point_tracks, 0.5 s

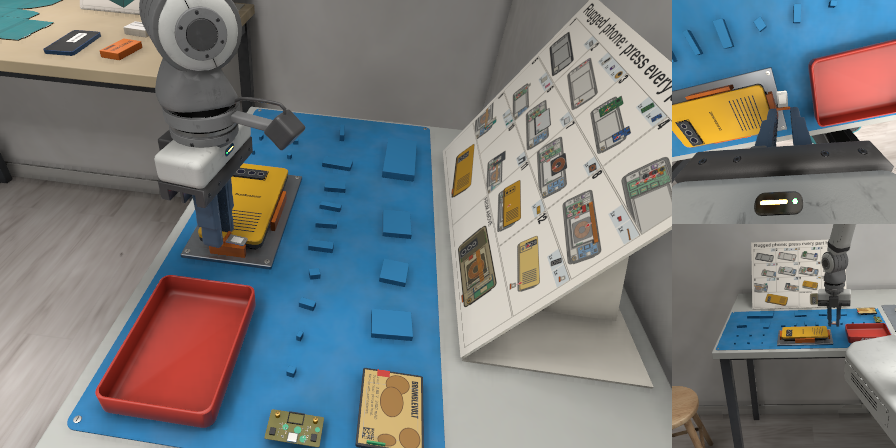R -133 5 525, -6 78 63, -26 59 -76, 17. Camera 407, 5 -77 -64
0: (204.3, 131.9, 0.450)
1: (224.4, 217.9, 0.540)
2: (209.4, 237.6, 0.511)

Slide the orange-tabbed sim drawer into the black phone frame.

0: (155.4, 121.9, 0.504)
1: (178.0, 202.1, 0.592)
2: (167.8, 217.2, 0.568)
